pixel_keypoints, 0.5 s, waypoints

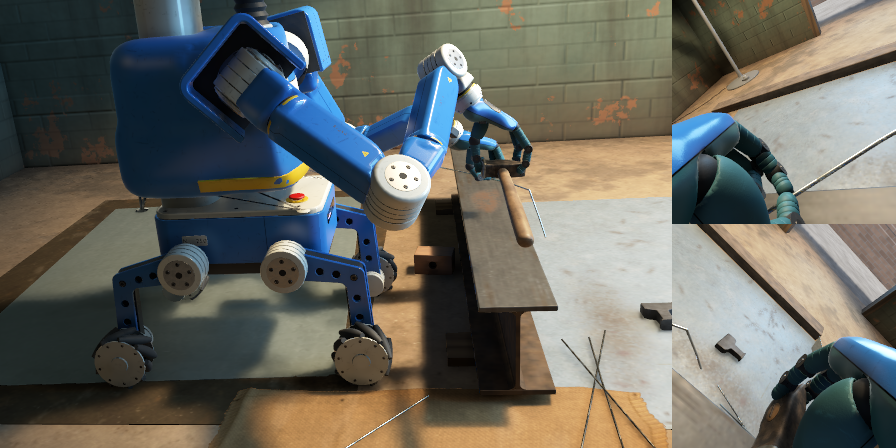R 316 -115 1428, 6 94 32, 99 -2 -13, 56, tips 14 13 124, 24 78 125, -2 90 126. L 367 -101 1707, 31 94 13, -88 34 -34, 0, tips 18 -38 106, 20 -51 108, 7 -44 65. Base. Camera 784, -8 -94 -33

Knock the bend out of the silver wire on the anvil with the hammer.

R659319500643410499674409500t504536491i496481496m506483497 L639348494648423490657420487t500496498i500504497m500500498 B500500500
